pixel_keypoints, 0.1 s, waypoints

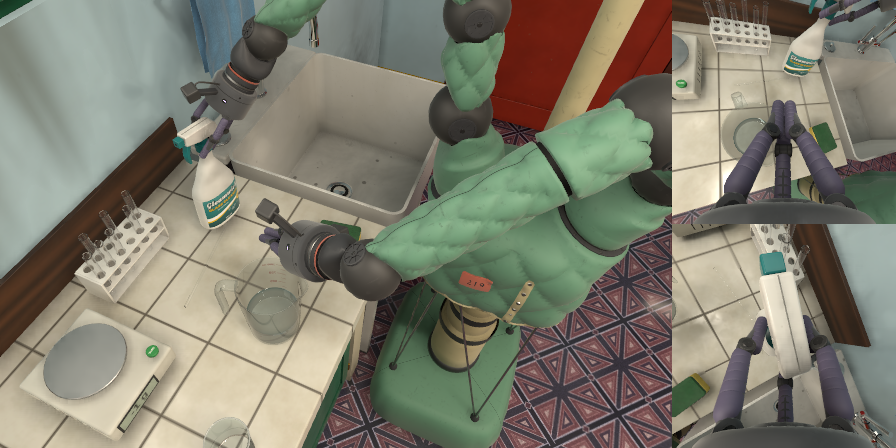R -263 -158 924, -57 68 45, -81 -55 -21, 42. L -109 21 765, -63 -15 77, 21 -98 -1, 2. Camera 865, 1 -62 -78

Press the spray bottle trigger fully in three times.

R405309494386394493364369496 L457513523419489522417503523
